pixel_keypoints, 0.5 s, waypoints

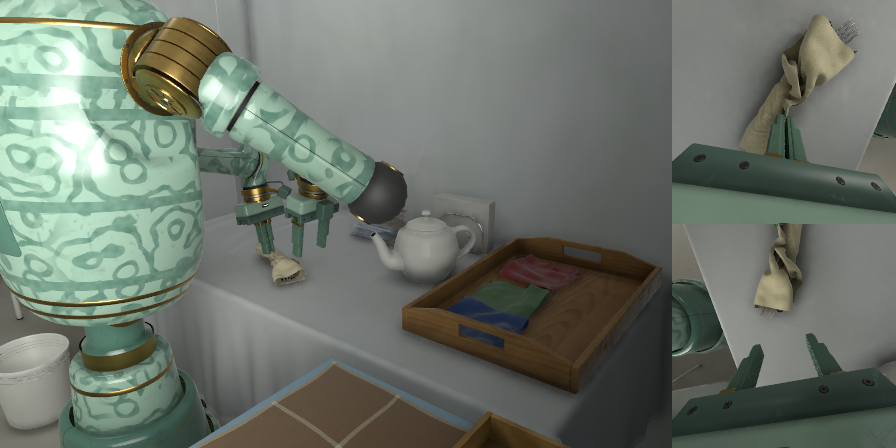R -56 46 1144, -9 90 42, 68 -25 68, 60. L -163 59 1298, 18 96 19, -68 27 -68, 2. Base. Camera 495, -5 -95 -31

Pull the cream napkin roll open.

L420469500426543499435538502 B500499500
